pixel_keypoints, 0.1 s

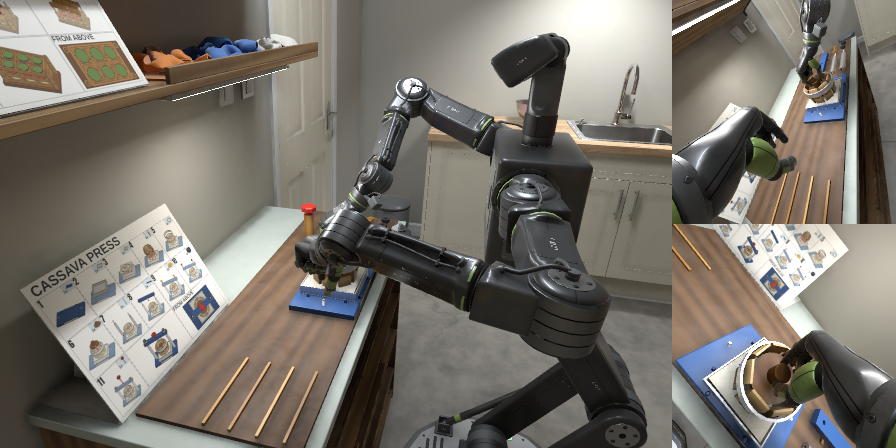R -3 73 1258, -1 91 40, -100 2 -8, 15, tips 14 26 124, 15 67 125, 7 45 63, -10 43 56, -22 42 51. L -21 107 899, -9 79 61, 32 60 -73, 12, tips 15 -27 124, 15 -66 126, 7 -43 74, -10 -40 66, -21 -39 59. Base. Camera 699, 0 -91 -40

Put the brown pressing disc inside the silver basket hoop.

R498483503501544503494545504t501511498i501488497m500500500r500500500l500500500 L493510500491595498484574502t500499500i500501500m500500500r500500500l500500500 B500500500
